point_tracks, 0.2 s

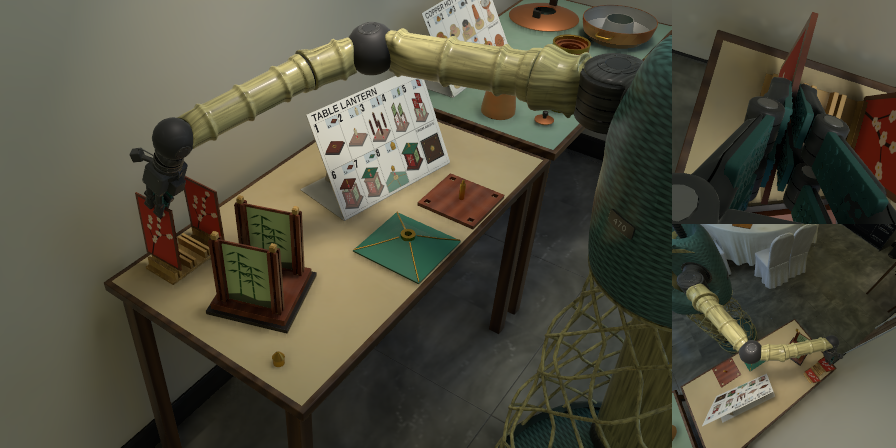R -412 -45 1664, -34 57 75, 60 -49 64, 3. Base. Camera 1222, -1 -78 -63
0: (164.2, 171.1, 1.573)
1: (152.2, 205.9, 1.656)
2: (159.8, 201.1, 1.671)
base: (0.000, 0.000, 0.000)

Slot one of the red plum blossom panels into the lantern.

0: (166.8, 151.1, 1.547)
1: (153.3, 189.0, 1.625)
2: (159.1, 184.6, 1.639)
